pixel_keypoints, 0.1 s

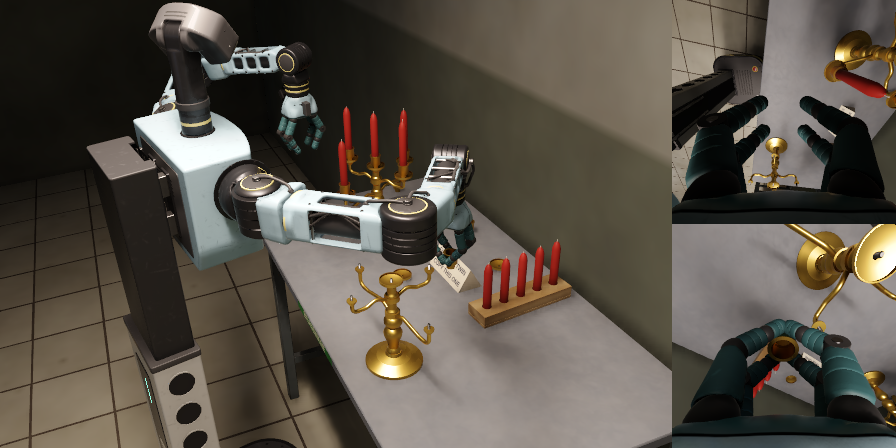R 242 67 1466, 8 86 50, -84 -21 50, 0, tips 20 -5 130, 19 6 130, -19 7 130, -19 -8 130. L -85 -201 1753, 7 87 49, 85 -31 42, 32, tips 18 24 131, 19 -24 131, -19 -24 131, -19 24 131. Base. Camera 1828, -7 -87 -50

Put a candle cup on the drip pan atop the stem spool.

R582452485588528487578528483t499510495i500484492m500484492r500516492 L462313500476375501456385499t500501500i500500500m500499500r500500500 B500500500
